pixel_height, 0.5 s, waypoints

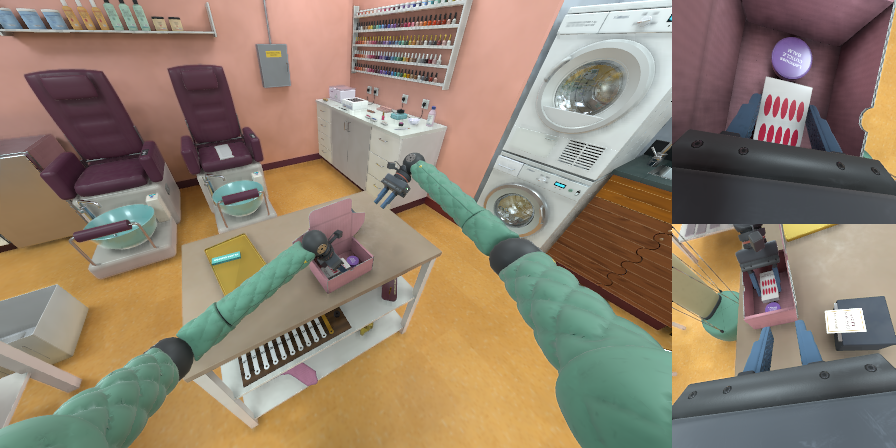R 183 521 774, -64 64 -42, -55 0 84, 30. L 15 711 605, 42 87 27, 54 0 -84, 57. Base. Head -2 39. Camera 746, 0 63 77, 100 0 0

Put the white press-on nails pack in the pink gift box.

R379202225500500500500 L339266021500500500515 B500500500 E500500
